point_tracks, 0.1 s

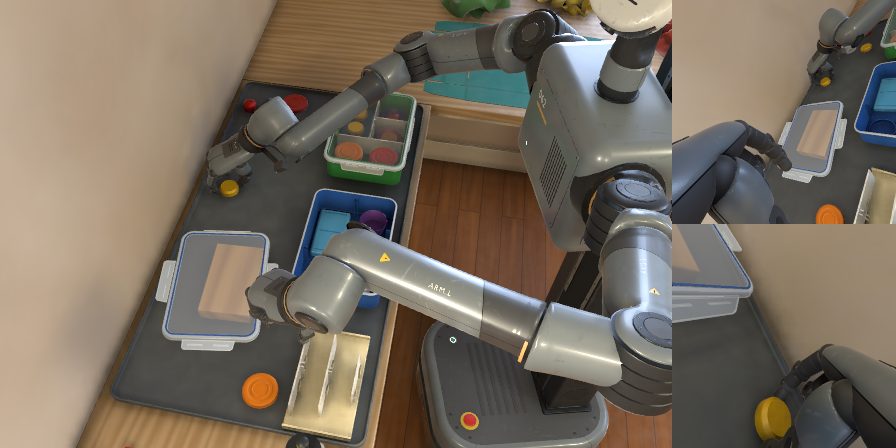R -238 -88 1484, -10 46 88, -96 18 -20, 23, tips 17 19 123, 26 73 125, 6 44 69, -13 40 61. L -74 141 992, 0 63 78, 69 56 -45, 37, tips 17 -10 123, 27 -82 125, 6 -44 74, -13 -40 67. Camera 1126, 0 -63 -78
0: (224.4, 153.2, 1.379)
1: (236.6, 181.5, 1.489)
2: (217.3, 184.8, 1.480)
3: (0.017, 0.019, 0.123)
4: (0.026, 0.073, 0.125)
5: (0.006, 0.044, 0.069)
6: (-0.013, 0.040, 0.061)
10: (280.3, 271.8, 0.899)
11: (298.0, 330.7, 0.980)
12: (272.5, 306.6, 1.005)
13: (0.017, -0.010, 0.123)
14: (0.027, -0.082, 0.125)
15: (0.006, -0.044, 0.074)
16: (-0.013, -0.040, 0.067)

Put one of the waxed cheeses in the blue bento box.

0: (223.8, 147.4, 1.365)
1: (232.8, 177.0, 1.474)
2: (220.1, 179.2, 1.468)
3: (0.018, 0.025, 0.123)
4: (0.026, 0.067, 0.124)
5: (0.006, 0.044, 0.067)
6: (-0.013, 0.041, 0.060)
10: (280.3, 271.8, 0.899)
11: (298.0, 330.7, 0.980)
12: (272.5, 306.7, 1.005)
13: (0.017, -0.009, 0.123)
16: (-0.013, -0.040, 0.066)
